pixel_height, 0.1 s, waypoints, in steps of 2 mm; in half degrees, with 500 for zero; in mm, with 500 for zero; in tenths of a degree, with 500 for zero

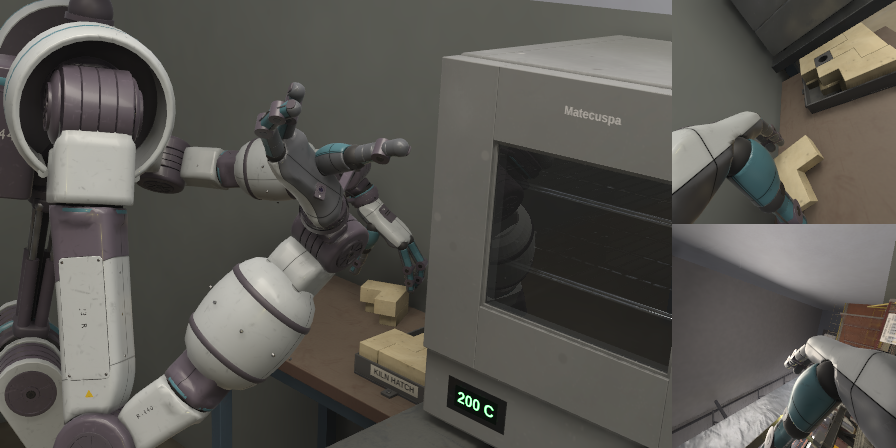R 18 231 1071, 50 -56 -67, -86 -43 -28, 119, tips 21 -14 152, 30 130 154, 6 130 155. L 128 749 1934, -6 98 17, -92 -12 36, 112, tips 22 8 154, 30 -124 155, 6 -125 155. Base. Camera 1642, 1 31 95, 100 -3 0

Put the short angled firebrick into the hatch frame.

R345124705501499500500t500500500i500500500m500500500 L383282438500500500501t500500500i500499500m500499500 B500500500
